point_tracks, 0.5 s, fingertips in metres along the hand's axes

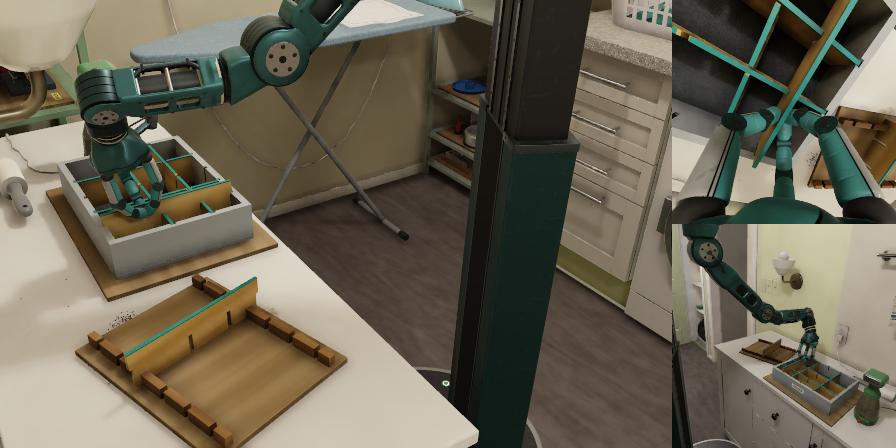R -326 -25 1208, 22 80 56, 53 39 -75, 0, tips 0 -12 153, 5 3 151, -6 3 149. Base. Camera 689, 0 -86 -51
0: (115.5, 147.4, 1.141)
1: (141.1, 205.9, 1.216)
2: (144.9, 210.2, 1.201)
3 thumb: (0.000, -0.012, 0.153)
4 index: (0.005, 0.003, 0.151)
5 middle: (-0.006, 0.003, 0.149)
base: (0.000, 0.000, 0.000)

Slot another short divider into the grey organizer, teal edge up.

0: (119.9, 162.4, 1.148)
1: (140.5, 214.2, 1.238)
2: (150.2, 226.8, 1.202)
3 thumb: (0.000, 0.017, 0.134)
4 index: (-0.025, -0.014, 0.123)
5 middle: (0.022, -0.013, 0.125)
